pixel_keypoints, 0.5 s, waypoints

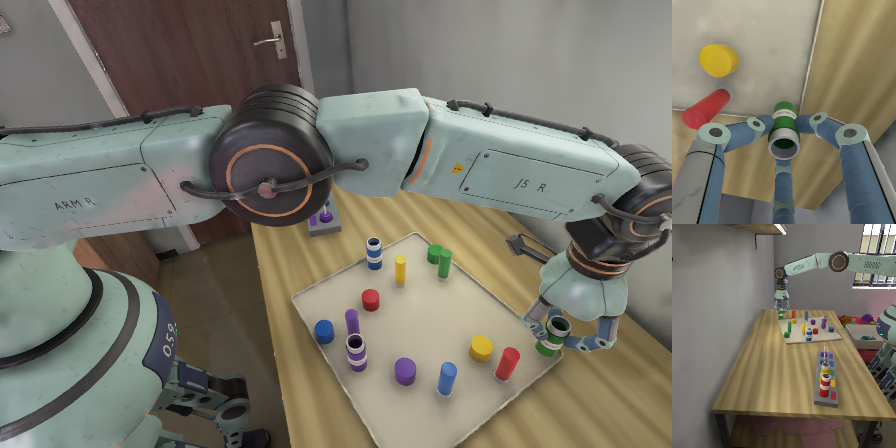R 324 156 492, 13 74 66, 98 -18 2, 25, tips 0 -20 146, 17 11 146, -18 10 146. Base. Camera 551, -11 -75 -66

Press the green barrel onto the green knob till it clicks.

R711477489677574491697569490t500513495i485490492m516492492 B500500500
